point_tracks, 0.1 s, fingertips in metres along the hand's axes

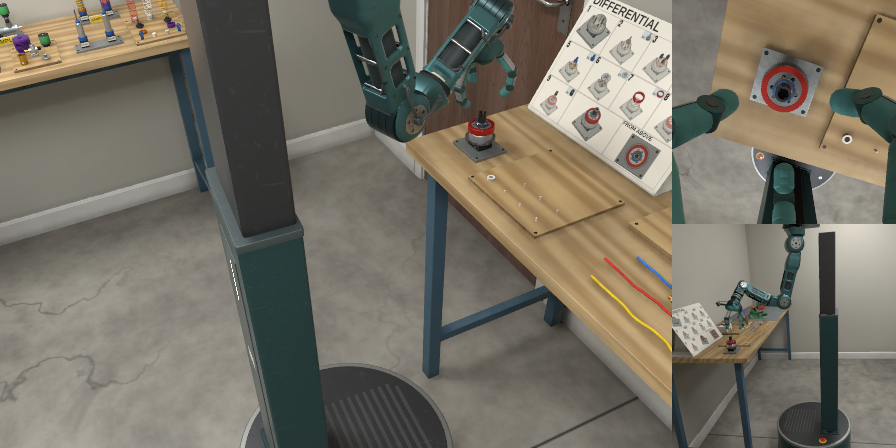R 310 -287 1414, 19 65 74, 22 70 -68, 79, tips 0 -47 153, 41 24 152, -41 24 152. Base. Camera 830, -6 -78 -63
0: (477.9, 41.0, 1.326)
1: (471.6, 75.9, 1.448)
2: (488.5, 102.0, 1.381)
3 thumb: (0.000, -0.047, 0.153)
4 index: (0.041, 0.024, 0.152)
5 middle: (-0.041, 0.024, 0.152)
base: (0.000, 0.000, 0.000)

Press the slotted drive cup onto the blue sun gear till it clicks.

0: (467.5, 39.8, 1.289)
1: (466.1, 67.8, 1.414)
2: (483.9, 98.4, 1.355)
3 thumb: (0.000, -0.048, 0.153)
4 index: (0.042, 0.024, 0.152)
5 middle: (-0.042, 0.025, 0.152)
